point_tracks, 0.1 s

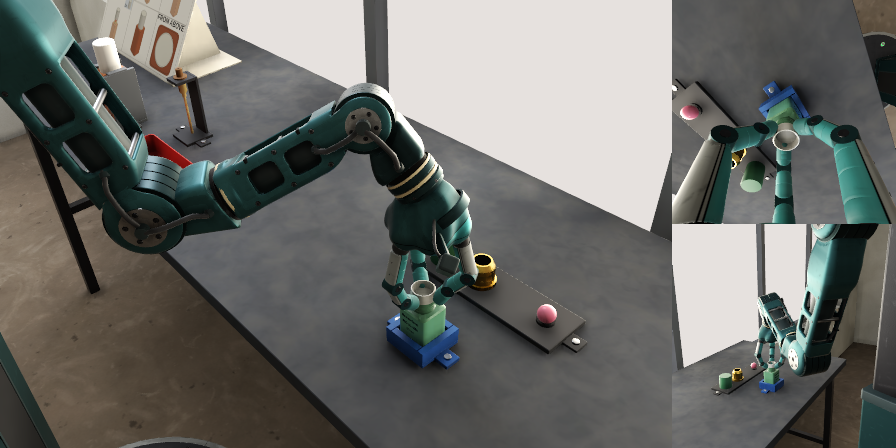R 111 84 834, 7 79 61, -92 -19 34, 23, tips 0 -17 151, 18 11 151, -19 11 151. Base. Camera 667, -6 -80 -60
0: (426.2, 212.7, 0.761)
1: (441.6, 294.5, 0.826)
2: (407.9, 286.8, 0.841)
3: (0.000, -0.017, 0.151)
4: (0.018, 0.011, 0.151)
5: (-0.019, 0.011, 0.151)
base: (0.000, 0.000, 0.000)

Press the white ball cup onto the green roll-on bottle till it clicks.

0: (427.4, 223.1, 0.770)
1: (435.3, 302.0, 0.838)
2: (413.3, 296.7, 0.847)
3: (0.000, 0.008, 0.136)
4: (-0.015, -0.007, 0.127)
5: (0.014, -0.008, 0.128)
